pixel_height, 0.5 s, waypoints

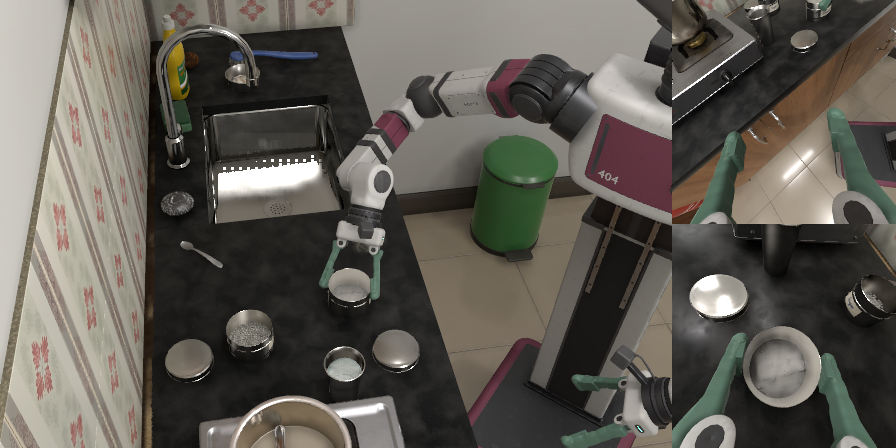R 30 1102 938, -20 71 -68, -96 0 29, 85. L 377 1024 618, -69 67 26, 35 0 94, 100. Camera 1154, 0 70 71, 100 0 0

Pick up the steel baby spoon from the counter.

R349286050501500500515 L575411130500500500500
